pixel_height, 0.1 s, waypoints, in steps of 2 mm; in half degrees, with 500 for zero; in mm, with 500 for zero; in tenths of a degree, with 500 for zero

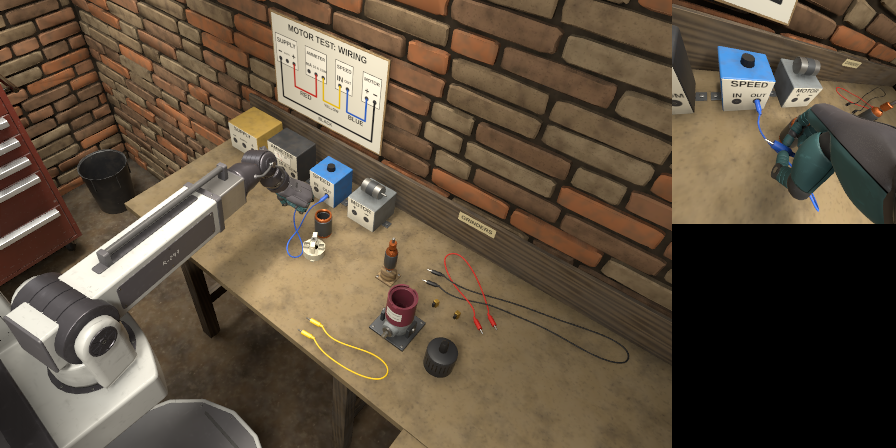R -101 1012 999, -16 97 16, 98 14 12, 0, tips 18 37 104, 19 58 104, 7 33 76, -8 29 69, -16 31 60. Base. Camera 1957, 1 74 68, 100 -1 0

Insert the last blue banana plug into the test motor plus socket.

R308210476499537508501t500505497i501493496m500500496r500499496l500500498 B500500500
